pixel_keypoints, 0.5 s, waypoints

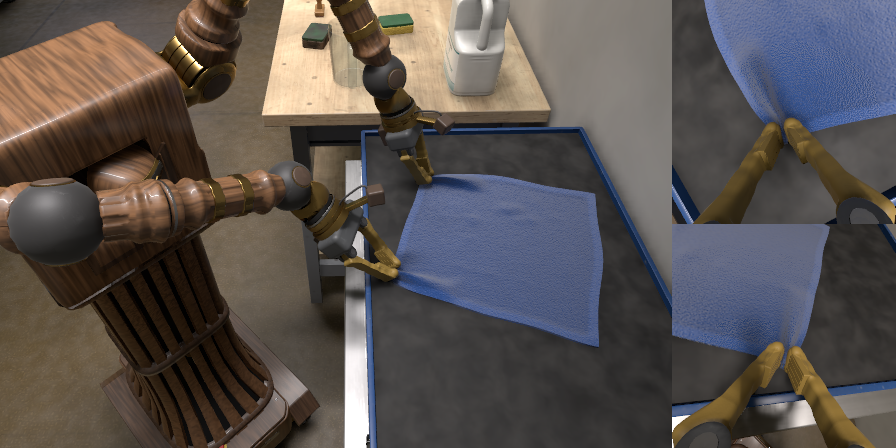R 84 70 793, 73 60 34, -28 71 -64, 3. L 165 -93 940, 41 71 57, -34 70 -63, 4. Camera 1613, -3 -68 -74

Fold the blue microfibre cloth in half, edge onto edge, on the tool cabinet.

R494484474551547475549560478 L565332477584418483586409479
